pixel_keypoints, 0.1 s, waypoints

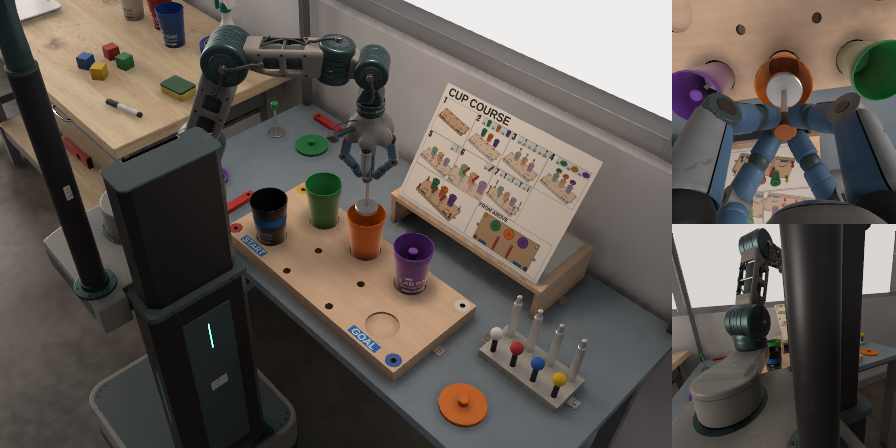R 71 -116 1577, 0 74 68, 18 -66 73, 16, tips 0 -17 156, 18 0 156, 0 18 156, -18 0 156. Base. Camera 1226, 0 -74 -68

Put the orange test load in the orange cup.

R533358503530428506532420499t500510495i483502491m500479488r516502492 B500500500
